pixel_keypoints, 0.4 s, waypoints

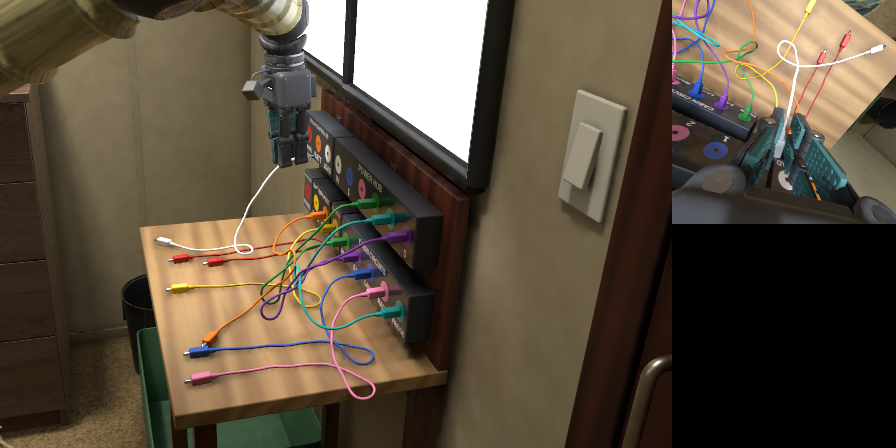R -79 -120 1224, 3 90 44, -50 -37 78, 12. Camera 1366, 4 -91 -41

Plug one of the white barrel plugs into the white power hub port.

R465301507470407508467400502
